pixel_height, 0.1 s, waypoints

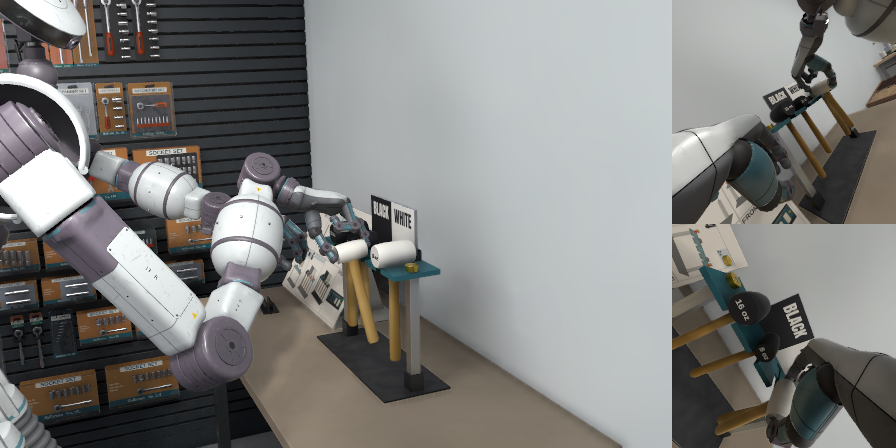R 14 394 1527, 44 79 -42, 86 -24 45, 41, tips 22 16 153, 22 99 155, 9 56 78. L -132 490 1789, 54 82 -19, -78 57 26, 20, tips 22 -38 153, 30 -78 155, 6 -78 155. Base. Camera 693, -1 22 98, 100 4 0

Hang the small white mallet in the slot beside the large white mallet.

R348245300504499503485t499524496i502480497m500500500 L291259203500500500499t500500500i500499500m500501499 B500500500
